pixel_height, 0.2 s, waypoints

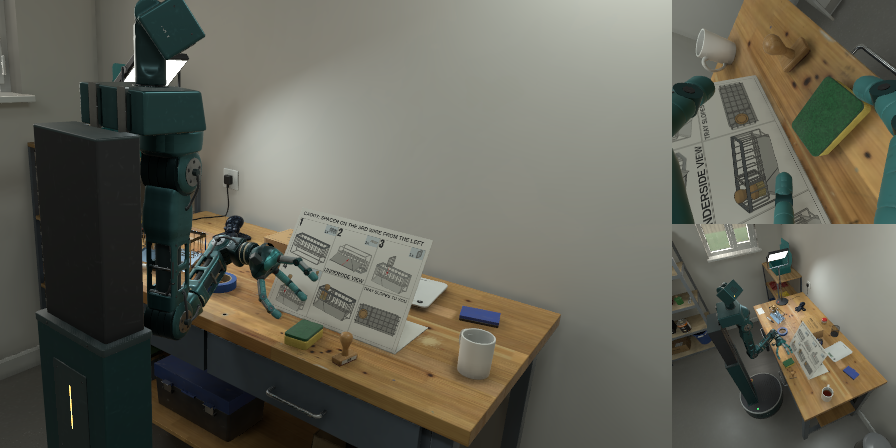R -55 587 1334, 74 55 -38, -49 83 25, 127, tips 0 -72 153, 62 36 153, -62 36 152. Base. Camera 704, 2 28 96, 100 -7 0

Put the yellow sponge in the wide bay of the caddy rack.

R303306091500500501501t500500500i500500500m500500500 B500500500
